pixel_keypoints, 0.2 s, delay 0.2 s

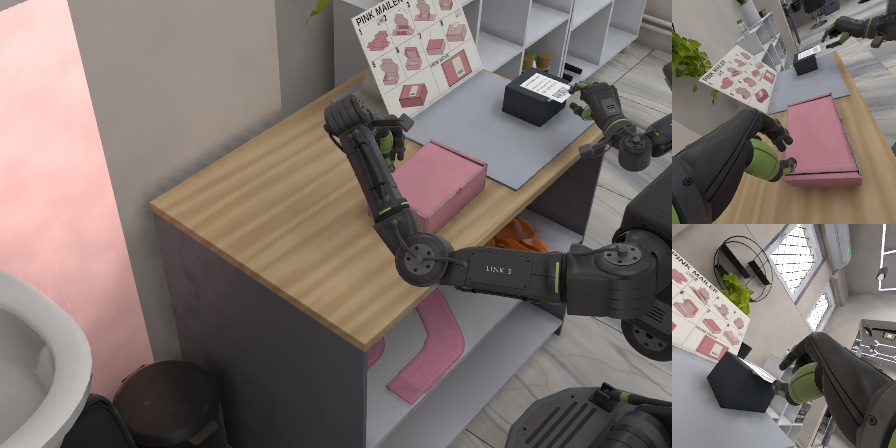R 547 -288 1937, -29 -21 93, -16 -95 -26, 8, tips 15 30 124, 15 63 126, 6 44 74, -10 40 66, -22 39 60. L 116 -129 1690, 25 69 68, -34 72 -61, 18, tips 15 -27 125, 24 -62 126, 6 -58 126, -10 -40 66, -21 -39 60. Base. Camera 1175, -1 -75 -66

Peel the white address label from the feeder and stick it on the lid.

R763329509734334509733312508t500500500i500500500m500500500r500500500l501500500 L544333500554407503558397497t500490500i500509500m500507500r500500500l500500499 B500500500
